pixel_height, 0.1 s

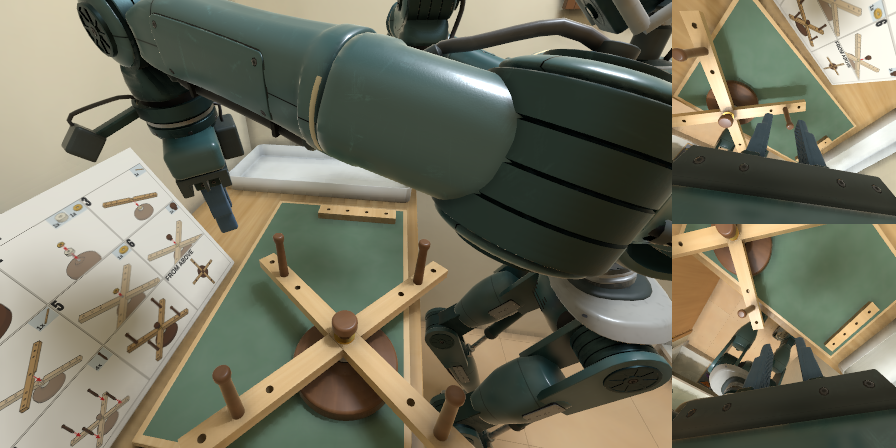R 109 198 468, -1 100 -1, -68 0 74, 32. L -145 210 334, 4 98 20, -38 -17 91, 32. Base. Camera 474, -1 57 82, 100 2 0

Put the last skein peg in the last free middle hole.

done
